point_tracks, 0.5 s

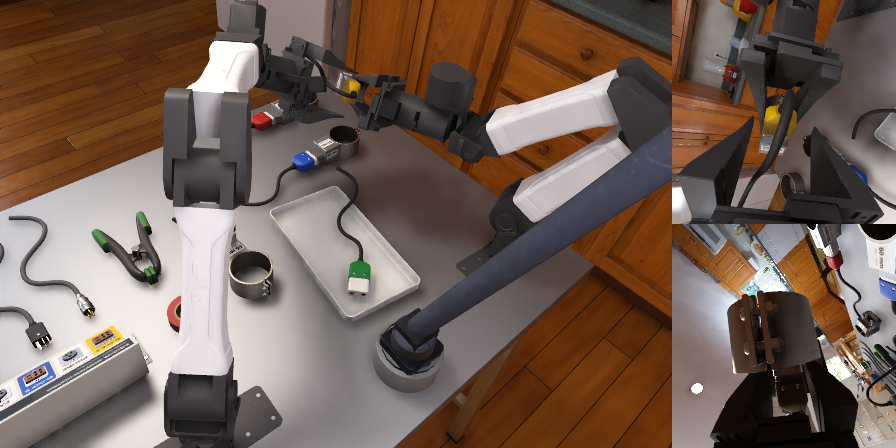R 35 -244 976, -88 -39 29, -27 89 36, 40. L 14 -225 931, 80 3 60, -30 89 35, 75. Camera 1533, 7 -68 -73
0: (415.1, 109.5, 0.941)
1: (358.9, 71.6, 0.965)
2: (349.6, 104.0, 0.987)
10: (283.9, 79.2, 0.859)
11: (335.2, 118.7, 0.947)
12: (351.6, 65.3, 0.915)

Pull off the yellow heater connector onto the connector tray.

0: (415.2, 109.5, 0.941)
1: (358.2, 74.4, 0.967)
2: (350.4, 101.3, 0.985)
10: (285.3, 80.2, 0.862)
11: (336.1, 119.7, 0.951)
12: (352.4, 66.5, 0.919)
